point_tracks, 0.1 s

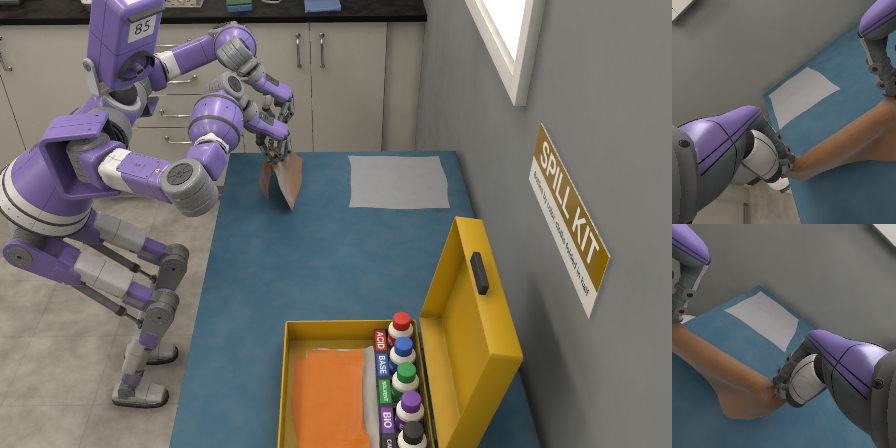R -152 -164 1664, 1 78 62, 100 -1 1, 0, tips 15 35 123, 23 47 125, 6 49 122, -10 43 56. L -154 -275 1806, 0 78 62, -100 1 0, 0, tips 14 -37 123, 22 -44 123, 6 -50 125, -11 -43 56. Base. Camera 1838, 0 -78 -62
0: (271.1, 114.9, 1.590)
1: (270.2, 157.4, 1.664)
2: (278.2, 157.3, 1.664)
3: (0.015, 0.035, 0.123)
4: (0.023, 0.047, 0.125)
5: (0.006, 0.049, 0.122)
6: (-0.010, 0.043, 0.056)
10: (275.9, 81.6, 1.732)
11: (274.8, 122.0, 1.806)
12: (282.1, 122.0, 1.806)
13: (0.014, -0.037, 0.123)
14: (0.022, -0.044, 0.123)
15: (0.006, -0.050, 0.125)
16: (-0.011, -0.043, 0.056)
base: (0.000, 0.000, 0.000)

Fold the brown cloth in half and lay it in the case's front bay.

0: (270.4, 106.0, 1.575)
1: (269.6, 149.2, 1.649)
2: (277.6, 149.1, 1.650)
3: (0.017, 0.051, 0.117)
4: (0.020, 0.037, 0.120)
5: (0.006, 0.046, 0.120)
10: (275.2, 73.0, 1.717)
11: (274.3, 114.2, 1.791)
12: (281.7, 114.1, 1.791)
13: (0.017, -0.053, 0.117)
14: (0.020, -0.037, 0.120)
15: (0.005, -0.041, 0.120)
